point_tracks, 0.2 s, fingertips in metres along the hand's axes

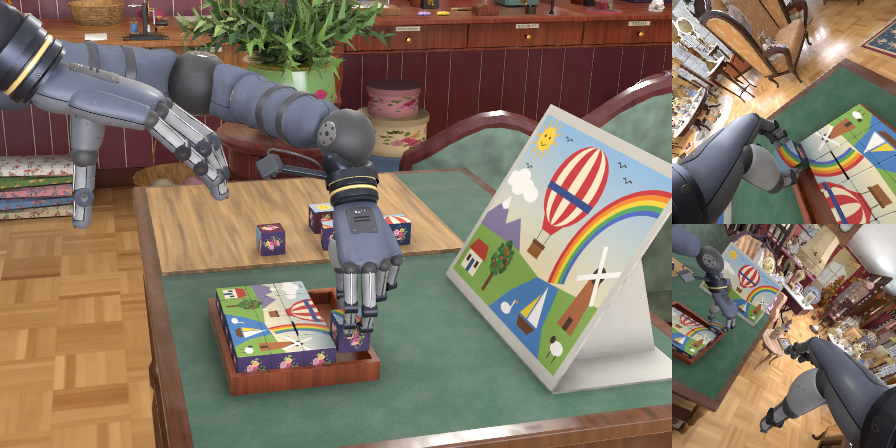R -163 -23 816, 19 90 39, 95 -26 15, 96, tips 15 -12 123, 21 106 124, 4 106 125, -13 107 122, -28 104 102. L 18 112 1145, -3 93 36, -24 -35 90, 36, tips 16 -20 124, 24 -71 125, 6 -71 126, -10 -43 56, -22 -41 51. Camera 578, 2 -94 -35
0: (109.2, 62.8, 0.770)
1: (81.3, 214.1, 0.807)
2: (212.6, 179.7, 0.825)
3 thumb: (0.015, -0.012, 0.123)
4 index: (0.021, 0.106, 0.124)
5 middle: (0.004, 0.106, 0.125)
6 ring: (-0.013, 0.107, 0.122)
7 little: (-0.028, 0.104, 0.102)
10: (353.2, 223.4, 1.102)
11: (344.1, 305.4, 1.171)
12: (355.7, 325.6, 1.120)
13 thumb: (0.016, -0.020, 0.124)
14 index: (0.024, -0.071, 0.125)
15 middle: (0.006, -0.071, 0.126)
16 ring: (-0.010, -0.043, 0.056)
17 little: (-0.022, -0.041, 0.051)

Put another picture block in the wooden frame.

0: (109.1, 62.8, 0.770)
1: (81.2, 214.1, 0.807)
2: (212.5, 179.7, 0.825)
10: (350.8, 228.5, 1.104)
11: (343.3, 312.7, 1.165)
12: (351.7, 327.7, 1.128)
13 thumb: (0.017, -0.030, 0.122)
14 index: (0.023, -0.066, 0.124)
15 middle: (0.006, -0.067, 0.124)
16 ring: (-0.011, -0.043, 0.056)
17 little: (-0.021, -0.041, 0.051)
